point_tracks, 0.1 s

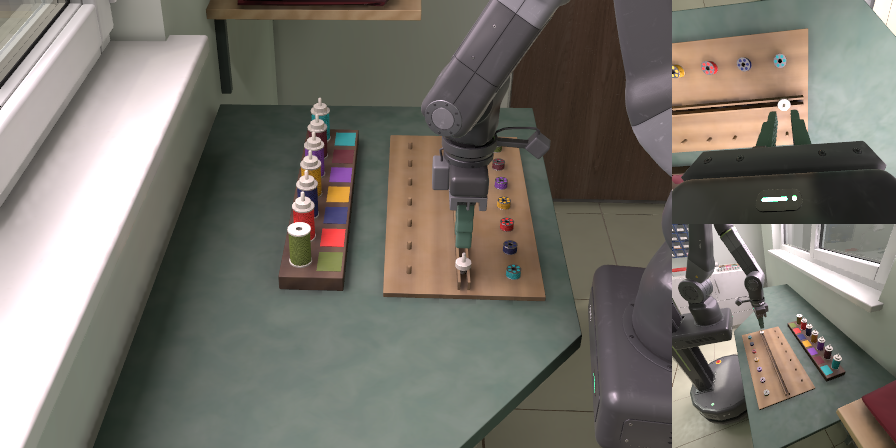R 173 12 1269, 2 82 57, -7 57 -82, 19. Camera 813, -2 -82 -57
0: (467.3, 155.8, 1.200)
1: (461.8, 223.9, 1.285)
2: (462.9, 240.4, 1.253)

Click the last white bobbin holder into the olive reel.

0: (468.4, 162.9, 1.206)
1: (462.8, 230.2, 1.290)
2: (464.0, 246.8, 1.258)
